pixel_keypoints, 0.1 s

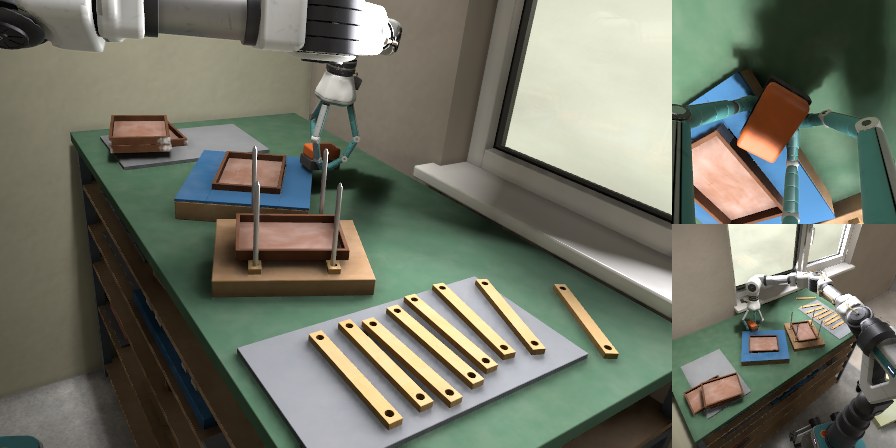R -29 -131 1244, -18 86 47, 48 50 -72, 38, tips 0 -40 199, 6 17 194, -7 17 194. Base. Camera 1290, 8 -89 -44

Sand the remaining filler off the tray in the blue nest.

R480326512466397506475410516t500535491i490479493m511479493 B500500500
